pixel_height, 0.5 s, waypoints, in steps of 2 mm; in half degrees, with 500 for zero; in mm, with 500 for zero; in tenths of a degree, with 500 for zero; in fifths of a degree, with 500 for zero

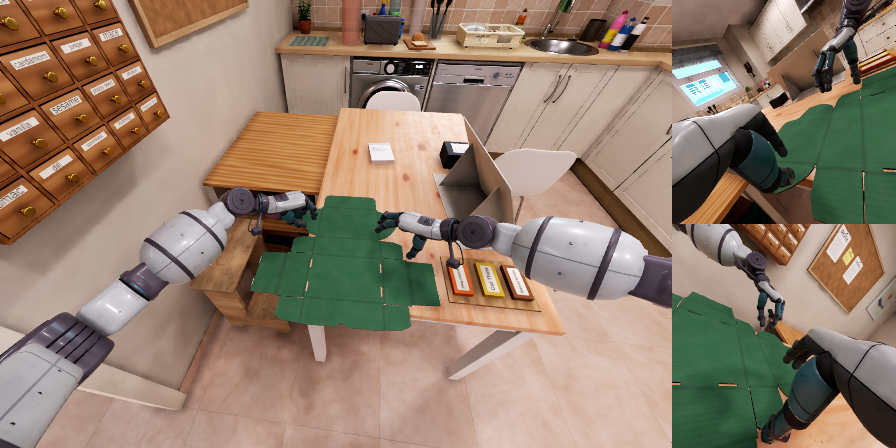R 189 626 494, -29 93 24, -73 -37 57, 106, tips 22 -8 153, 30 119 155, 6 119 155. L -99 633 591, 37 91 20, -77 41 -48, 9, tips 22 -37 153, 23 -80 155, 9 -54 93. Base. Head 4 48. Camera 1424, 0 74 67, 100 0 0

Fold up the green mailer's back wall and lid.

R391244404511484487513t499494499i500511499m500511500 L300216398486474479497t500501500i500504499m500501500 B499500500 E500500
